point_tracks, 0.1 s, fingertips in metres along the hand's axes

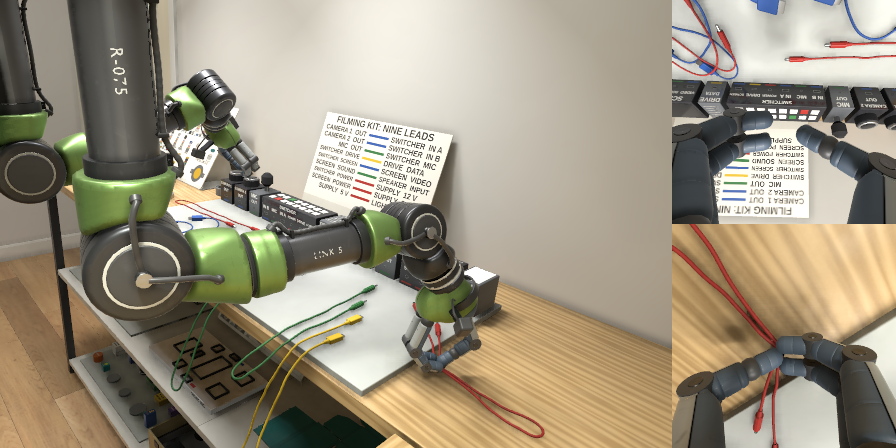R 153 219 731, -8 94 32, -98 -1 -19, 0, tips 0 -10 130, 12 2 131, -12 2 132. L -214 -125 1128, 35 68 65, -66 -32 68, 20, tips 0 19 130, 12 -18 131, -12 -18 131. Base. Camera 447, 7 -94 -33
0: (446.5, 295.6, 0.692)
1: (440.8, 365.3, 0.733)
2: (428.6, 365.9, 0.729)
3 thumb: (0.000, -0.010, 0.130)
4 index: (0.012, 0.002, 0.131)
5 middle: (-0.012, 0.002, 0.132)
10: (219.0, 129.7, 1.050)
11: (240.1, 168.4, 1.142)
12: (249.2, 172.5, 1.115)
13 thumb: (0.000, 0.019, 0.130)
14 index: (0.012, -0.018, 0.131)
15 middle: (-0.012, -0.018, 0.131)
base: (0.000, 0.000, 0.000)

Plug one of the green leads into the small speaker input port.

0: (446.5, 296.1, 0.692)
1: (440.9, 365.8, 0.732)
2: (428.6, 366.4, 0.728)
3 thumb: (0.000, -0.006, 0.127)
4 index: (0.012, 0.000, 0.129)
5 middle: (-0.012, -0.001, 0.129)
10: (219.0, 129.7, 1.051)
11: (240.1, 168.4, 1.142)
12: (249.2, 172.5, 1.115)
13 thumb: (0.000, 0.020, 0.129)
14 index: (0.012, -0.018, 0.130)
15 middle: (-0.012, -0.018, 0.130)
